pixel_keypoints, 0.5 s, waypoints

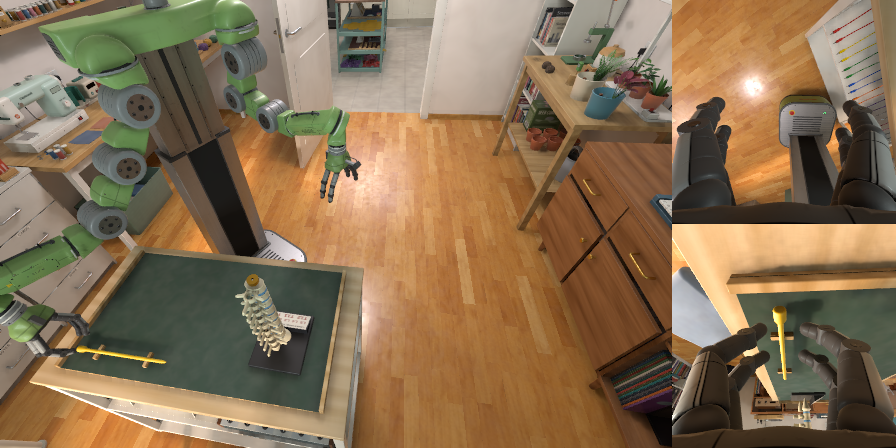R -741 332 859, 46 66 60, 17 -72 67, 36, tips 19 -26 147, 18 26 147, -18 26 147, -18 -26 146. L 13 -138 1107, 6 69 73, -63 59 -51, 126, tips 18 74 147, 18 -74 147, -18 -74 147, -18 74 147. Base. Camera 877, -6 -69 -72

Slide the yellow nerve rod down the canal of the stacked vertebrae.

R205654524243694529252672517t500509498i500489498m500489498r500510499 L501401500490458500515427500 B500500500
